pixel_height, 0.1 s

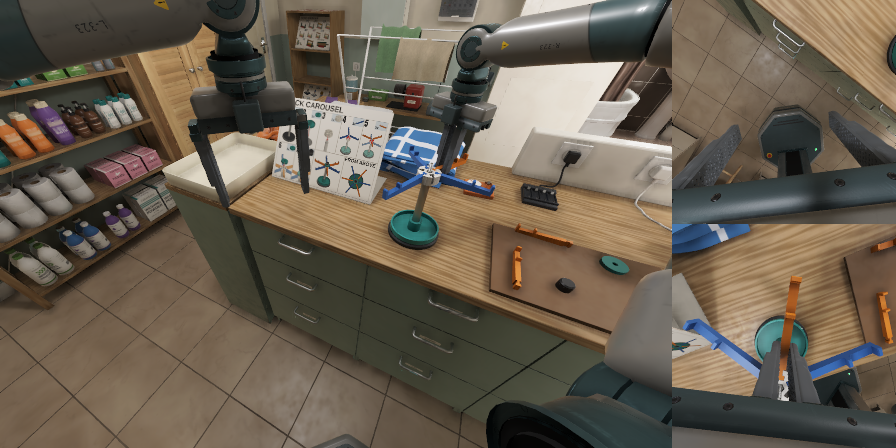R 280 332 583, 0 100 0, 55 0 -83, 11. L -124 256 366, 0 100 0, 96 0 30, 128. Base. Camera 541, 0 67 74, 100 0 0

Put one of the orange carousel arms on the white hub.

R442167208500500500489 L265190285
